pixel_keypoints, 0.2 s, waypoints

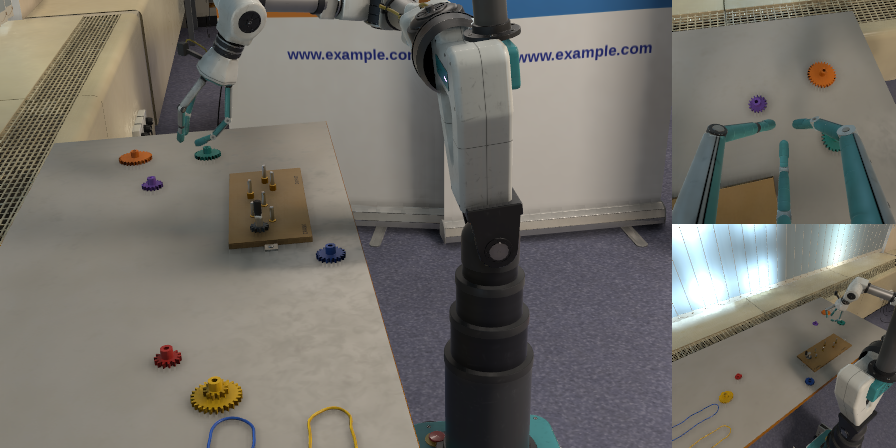R -310 -185 1923, -44 79 44, 52 -18 84, 30, tips 0 -22 200, 19 11 200, -19 11 200. Base. Camera 720, -5 -90 -42

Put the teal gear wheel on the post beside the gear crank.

R383278525355345534377344531t500500500i500500500m500500500 B500500500
